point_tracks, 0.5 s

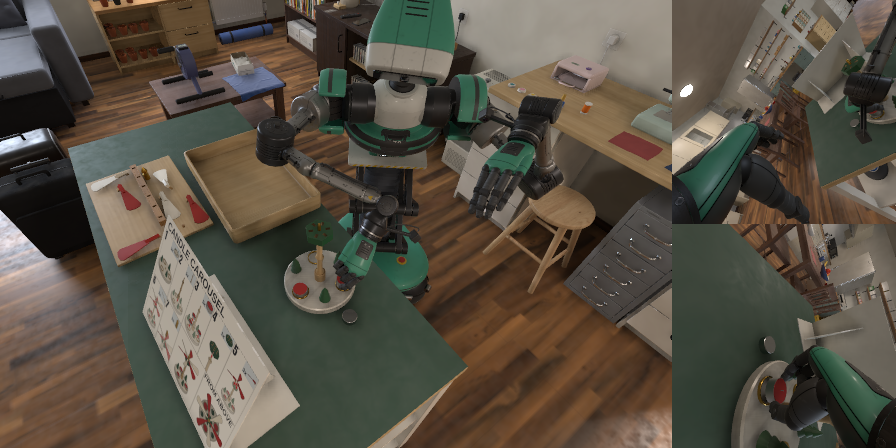R 22 139 924, -45 52 73, -24 72 -66, 20, tips 15 22 124, 15 70 125, 6 45 63, -10 43 56, -22 41 51. L 318 -42 755, -11 92 39, 69 -21 69, 96, tips 15 12 123, 21 -106 124, 4 -106 125, -13 -107 122, -28 -104 102. Base. Camera 834, 2 -67 -74
0: (367.6, 255.9, 0.836)
1: (345.2, 270.6, 0.937)
2: (341.8, 283.4, 0.911)
3: (0.015, 0.022, 0.124)
4: (0.015, 0.070, 0.125)
5: (0.006, 0.045, 0.063)
6: (-0.010, 0.043, 0.056)
7: (-0.022, 0.041, 0.051)
10: (502.5, 146.3, 0.709)
11: (496.7, 198.7, 0.795)
12: (474.3, 208.2, 0.715)
13: (0.015, 0.012, 0.123)
14: (0.021, -0.106, 0.124)
15: (0.004, -0.106, 0.125)
16: (-0.013, -0.107, 0.122)
17: (-0.028, -0.104, 0.102)
base: (0.000, 0.000, 0.000)

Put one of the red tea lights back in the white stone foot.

0: (367.0, 258.2, 0.845)
1: (344.7, 275.1, 0.941)
2: (342.6, 282.9, 0.924)
3: (0.016, 0.033, 0.122)
4: (0.017, 0.060, 0.123)
